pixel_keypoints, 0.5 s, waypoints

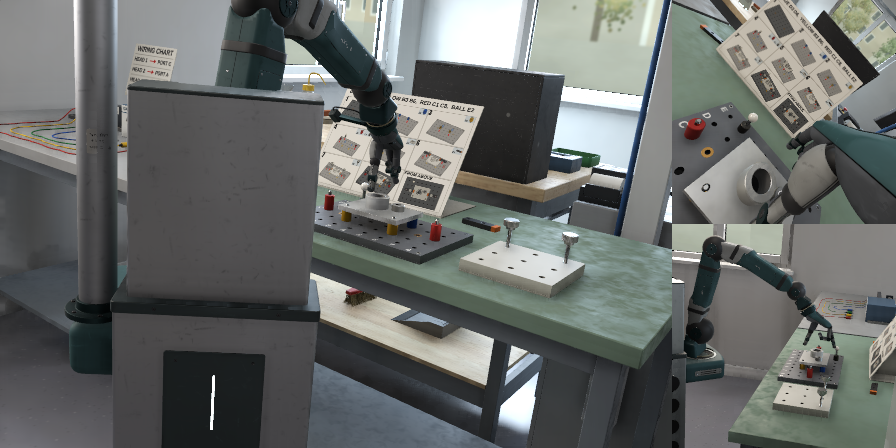R 104 -90 1474, -5 97 25, 52 -19 83, 72, tips 15 -12 123, 15 106 124, 6 43 75. Base. Camera 1272, 9 -96 -28

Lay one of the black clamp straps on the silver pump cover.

R582362522571445532584440511t500523501i500477502m500500500 B500500500
